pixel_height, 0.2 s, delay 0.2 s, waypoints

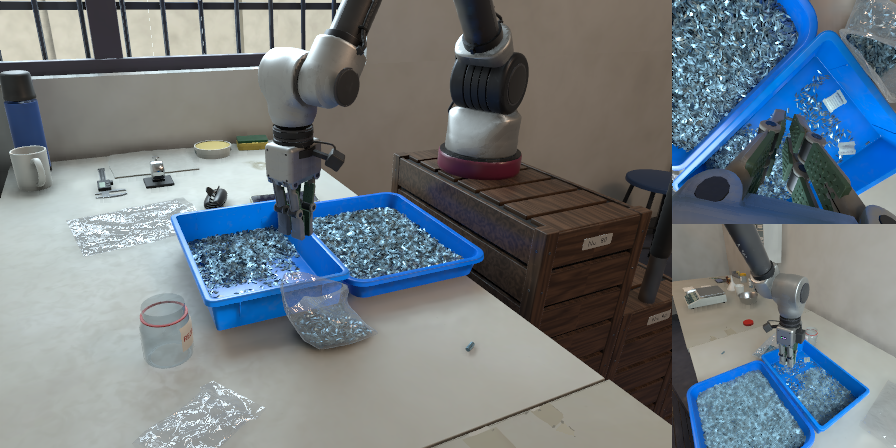R -62 372 820, 1 100 3, -59 3 -81, 9. Camera 477, 1 41 91, 100 -2 0

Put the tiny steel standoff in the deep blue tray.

R274253044501499501499
